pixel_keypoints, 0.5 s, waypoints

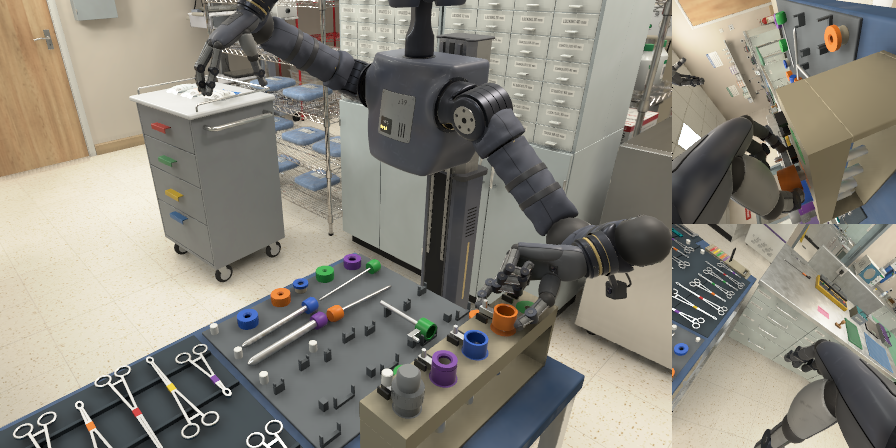R -197 -273 959, 3 89 46, -83 28 -49, 96, tips 15 -12 123, 21 106 124, 4 106 125, -13 107 122, -28 104 102. L 242 127 713, -68 65 -34, 66 33 -68, 31, tips 16 -16 124, 16 -80 126, 6 -45 63, -10 -43 56, -22 -41 51. Base. Camera 590, -3 -89 -46

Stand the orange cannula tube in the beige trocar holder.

R391193500 L706553505674643513652627498t501477495i502524495m500500500r500501501l501500500 B500500500
